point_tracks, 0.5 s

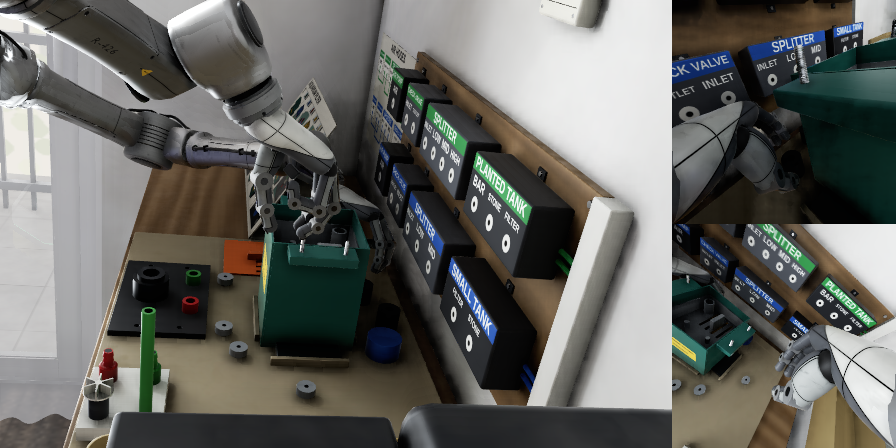R -59 -2 807, -20 90 39, 96 9 28, 22, tips 15 32 134, 26 70 135, 7 70 135, -11 44 71. L 38 71 1198, -2 100 -2, -95 -1 32, 53, tips 13 -16 134, 26 -85 135, 7 -86 136, -11 -43 71. Base. Camera 623, 14 -90 -40
0: (303.9, 126.3, 0.761)
1: (268.7, 220.0, 0.801)
2: (302.7, 223.1, 0.813)
3: (0.015, 0.032, 0.134)
4: (0.026, 0.070, 0.135)
5: (0.007, 0.070, 0.135)
6: (-0.011, 0.044, 0.071)
10: (357.8, 195.8, 1.200)
11: (337.0, 262.3, 1.210)
12: (376.4, 263.6, 1.187)
13: (0.013, -0.016, 0.134)
14: (0.026, -0.085, 0.135)
15: (0.007, -0.086, 0.136)
16: (-0.011, -0.043, 0.071)
base: (0.000, 0.000, 0.000)

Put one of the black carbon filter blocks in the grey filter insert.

0: (285.3, 117.9, 0.695)
1: (251.0, 225.8, 0.723)
2: (281.1, 221.7, 0.751)
5: (0.006, 0.070, 0.135)
10: (358.9, 200.2, 1.200)
11: (338.5, 266.7, 1.209)
12: (377.9, 267.9, 1.186)
